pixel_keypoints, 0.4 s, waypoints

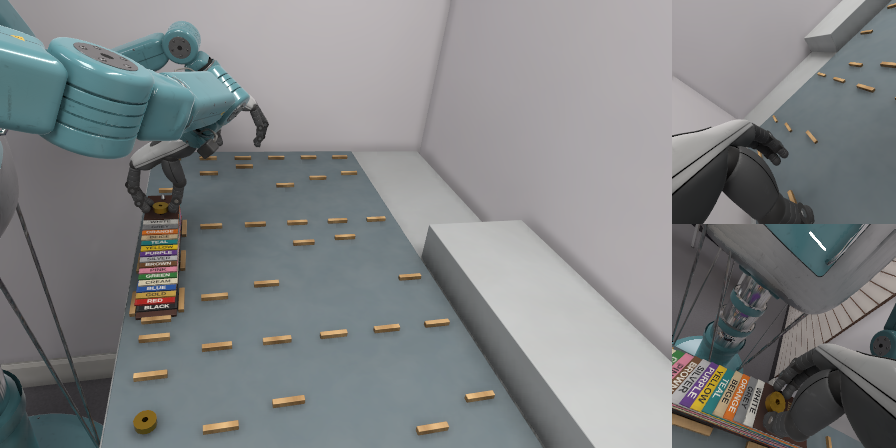R -301 -34 812, -10 84 53, -99 -10 -3, 28, tips 15 26 124, 24 68 125, 6 68 125. L -212 -183 1034, -10 85 52, -96 5 -26, 66, tips 15 -7 124, 21 -87 126, 4 -87 125. Base. Camera 512, 10 -85 -52

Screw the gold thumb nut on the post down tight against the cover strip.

R317371500339471501310469497t500500500i500500500m500499500 L402293499384375501421374499t500500500i501500500m499499500 B500500500
